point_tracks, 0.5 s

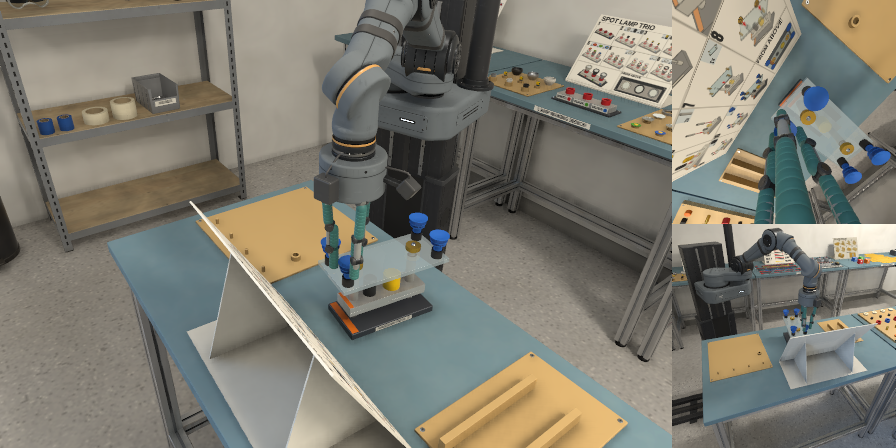R 21 63 864, -2 85 53, -35 -51 79, 34. Base. Camera 678, 2 -84 -54
0: (350.5, 198.1, 0.800)
1: (353.8, 270.6, 0.843)
2: (342.0, 252.4, 0.885)
base: (0.000, 0.000, 0.000)

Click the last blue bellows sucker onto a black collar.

0: (350.1, 204.5, 0.806)
1: (352.5, 274.4, 0.853)
2: (342.8, 259.4, 0.888)
